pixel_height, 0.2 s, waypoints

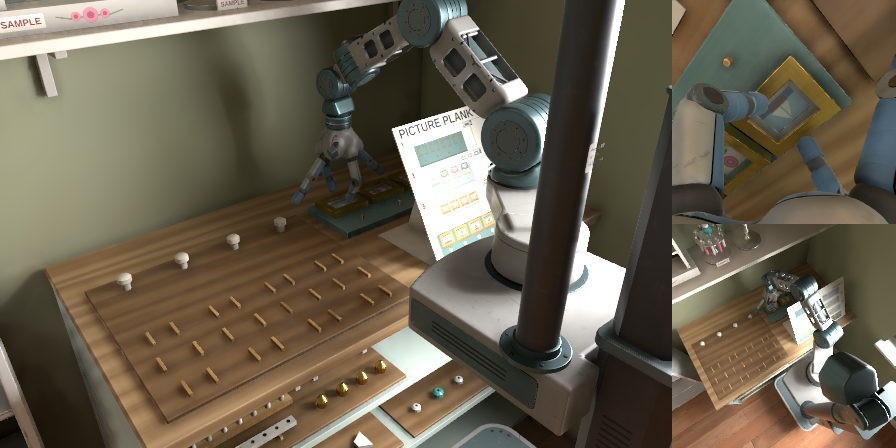R -9 582 1237, 0 100 0, -59 0 81, 50, tips 0 -34 157, 124 0 138, 0 34 157, -124 0 138. Base. Camera 645, -2 48 88, 100 4 0

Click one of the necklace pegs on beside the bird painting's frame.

R339187069500500500484t500507498i499500501m500487496r501500501 B500500500
